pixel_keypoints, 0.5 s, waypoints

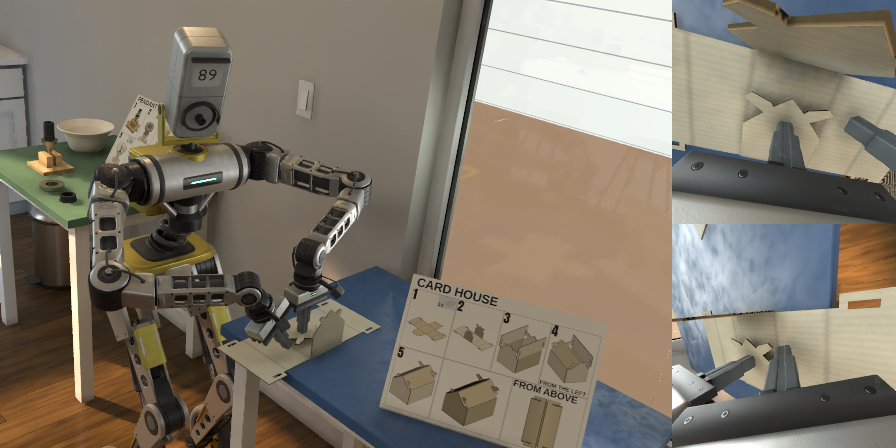R -119 284 1694, 36 68 64, -52 72 -47, 0. L -84 259 1773, -11 91 40, -66 23 -71, 0. Base. Camera 1747, 11 -91 -39

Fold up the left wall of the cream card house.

R414634486442666492428692485 L470591500463656500468652500 B500500500
